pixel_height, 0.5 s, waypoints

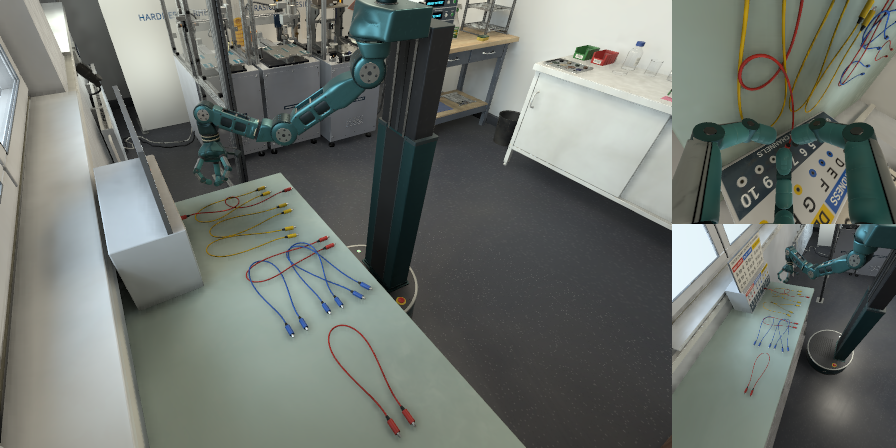R -400 709 1039, 13 68 -72, 8 -74 -67, 20, tips 0 -18 136, 16 9 136, -16 9 136. Base. Camera 792, 1 64 76, 100 -2 0

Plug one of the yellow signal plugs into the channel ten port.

R234181062553417497501t500499500i500500500m500500501 B500500499
